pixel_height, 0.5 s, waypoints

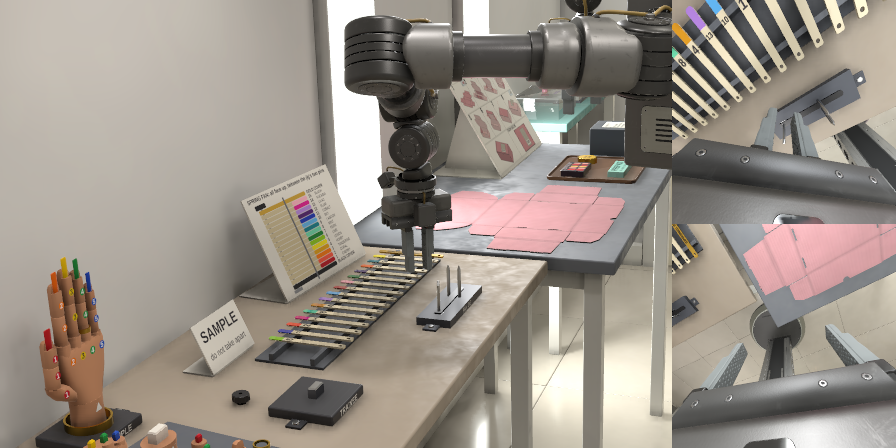R 456 369 2036, 0 100 0, 61 0 79, 110. L 110 576 1733, 0 100 0, 94 0 33, 21. Camera 665, -2 28 96, 100 6 0

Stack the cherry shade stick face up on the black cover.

R582102296500500500500 L396278047500417500500
